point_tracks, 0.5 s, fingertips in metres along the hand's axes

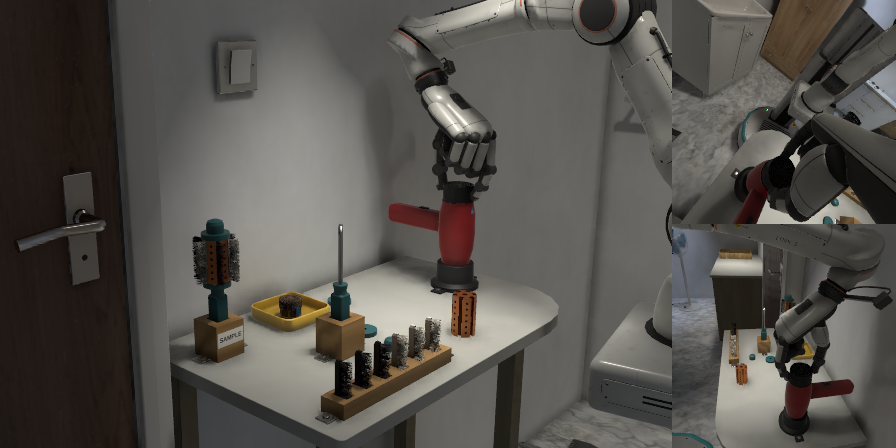R 239 -74 1582, -9 93 35, 75 30 -59, 31, tips 20 30 176, 24 102 178, 9 64 89, -14 61 80, -31 59 72. Camera 546, 0 -97 -26
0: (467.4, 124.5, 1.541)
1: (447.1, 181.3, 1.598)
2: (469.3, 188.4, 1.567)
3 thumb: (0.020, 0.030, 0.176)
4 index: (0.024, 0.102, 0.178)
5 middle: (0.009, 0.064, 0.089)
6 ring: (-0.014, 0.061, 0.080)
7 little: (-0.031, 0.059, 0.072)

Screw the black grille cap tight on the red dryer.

0: (466.7, 124.7, 1.540)
1: (452.0, 182.0, 1.597)
2: (465.3, 187.4, 1.571)
3 thumb: (0.031, 0.072, 0.164)
4 index: (0.027, 0.062, 0.165)
5 middle: (0.009, 0.063, 0.090)
6 ring: (-0.015, 0.061, 0.079)
